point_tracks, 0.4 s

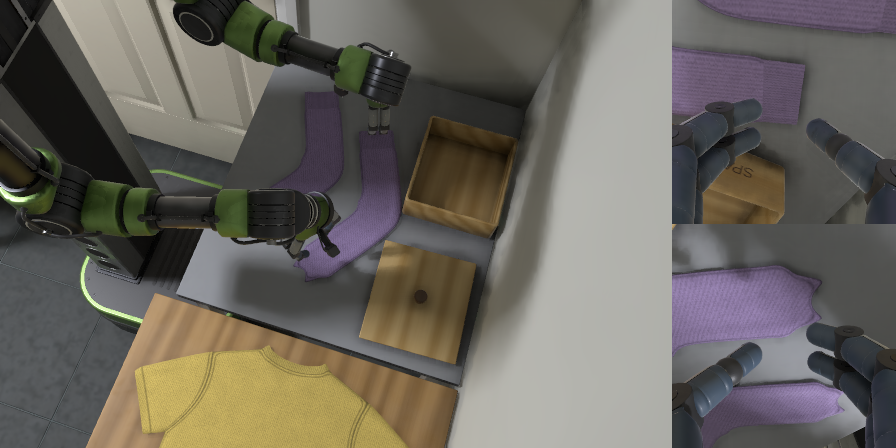R -45 32 1211, -1 39 92, -80 55 -24, 32, tips 0 -25 145, 12 24 147, -12 24 147. L 82 -222 1318, 1 40 92, -7 -92 40, 31, tips 0 25 145, 12 -24 147, -12 -24 147. Base. Camera 1225, 1 -39 -92
0: (309.3, 214.5, 1.101)
1: (322.2, 232.2, 1.217)
2: (300.2, 247.4, 1.205)
3: (0.000, -0.025, 0.145)
4: (0.012, 0.024, 0.147)
5: (-0.012, 0.024, 0.147)
10: (377.5, 81.0, 1.208)
11: (373.5, 105.3, 1.329)
12: (375.8, 126.5, 1.308)
13: (0.000, 0.025, 0.145)
14: (0.012, -0.024, 0.147)
15: (-0.012, -0.024, 0.147)
base: (0.000, 0.000, 0.000)

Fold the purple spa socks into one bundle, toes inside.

0: (313.3, 232.9, 1.156)
1: (325.1, 248.2, 1.273)
2: (303.8, 262.6, 1.261)
4: (0.012, 0.024, 0.146)
5: (-0.012, 0.024, 0.146)
10: (381.1, 104.7, 1.263)
11: (376.1, 125.4, 1.383)
12: (378.1, 146.2, 1.364)
13: (0.000, 0.025, 0.146)
